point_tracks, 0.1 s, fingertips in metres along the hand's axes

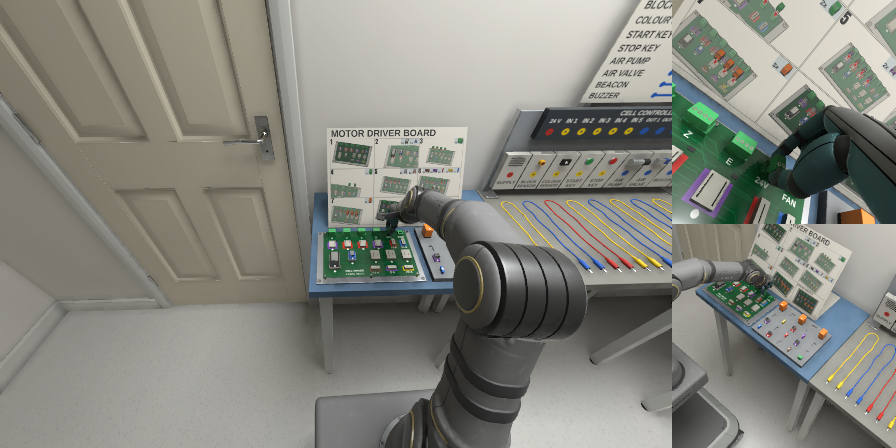R 158 14 747, -13 72 69, 6 -68 73, 1, tips 7 29 103, 15 49 105, 5 38 53. Base. Camera 549, 0 -74 -67
0: (400.4, 195.9, 0.665)
1: (388.5, 230.4, 0.739)
2: (387.8, 225.3, 0.755)
3 thumb: (0.007, 0.029, 0.103)
4 index: (0.015, 0.049, 0.105)
5 middle: (0.005, 0.038, 0.053)
base: (0.000, 0.000, 0.000)

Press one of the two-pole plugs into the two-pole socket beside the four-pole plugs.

0: (400.5, 196.5, 0.667)
1: (388.6, 230.9, 0.741)
2: (388.0, 226.2, 0.756)
3 thumb: (0.016, 0.055, 0.092)
4 index: (0.017, 0.026, 0.093)
5 middle: (0.005, 0.038, 0.054)
